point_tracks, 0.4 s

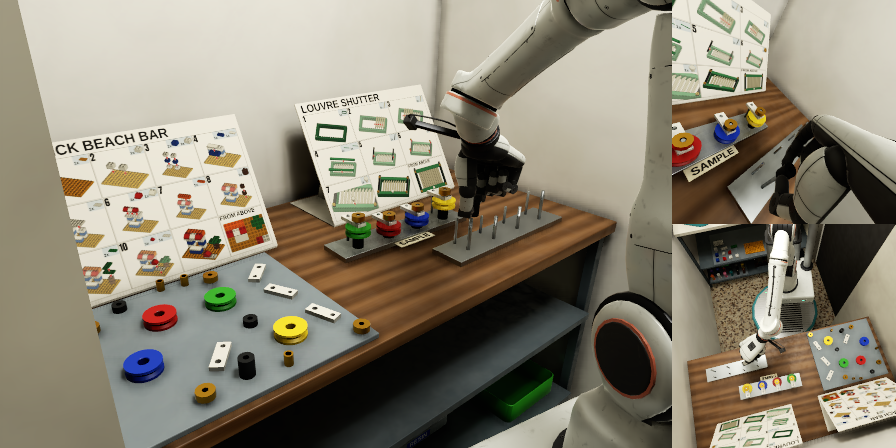R 276 -23 1048, 2 89 45, 53 -39 75, 7, tips 24 46 154, 25 84 157, 9 64 89, -15 61 79, -31 60 72. Base. Camera 1330, -1 -91 -41
0: (478.1, 154.8, 0.994)
1: (469.6, 214.1, 1.038)
2: (474.2, 209.1, 1.058)
3: (0.024, 0.046, 0.154)
4: (0.025, 0.084, 0.157)
5: (0.009, 0.064, 0.089)
6: (-0.015, 0.061, 0.079)
7: (-0.031, 0.060, 0.072)
base: (0.000, 0.000, 0.000)

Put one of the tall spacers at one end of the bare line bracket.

0: (477.1, 159.1, 0.999)
1: (469.1, 217.2, 1.046)
2: (472.5, 213.5, 1.061)
3: (0.024, 0.051, 0.152)
4: (0.026, 0.077, 0.153)
6: (-0.015, 0.062, 0.079)
